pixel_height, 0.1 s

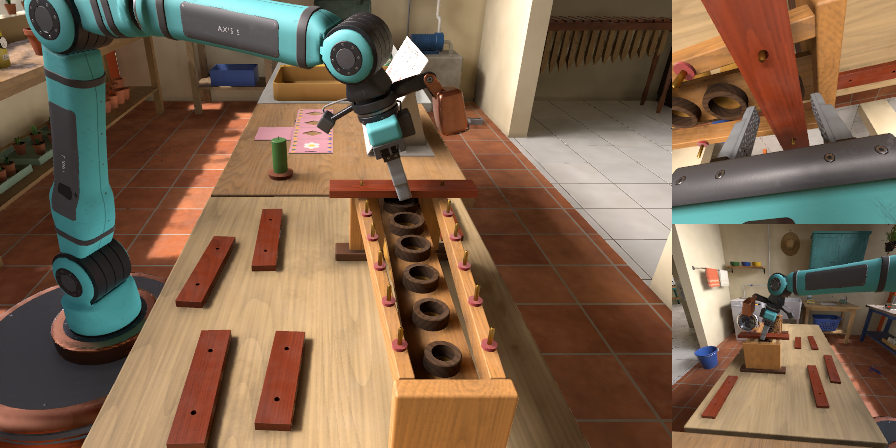R 107 330 739, 34 94 0, 0 0 100, 60. Camera 506, 0 48 88, 100 0 0

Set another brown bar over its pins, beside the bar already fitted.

R396170197500501500500
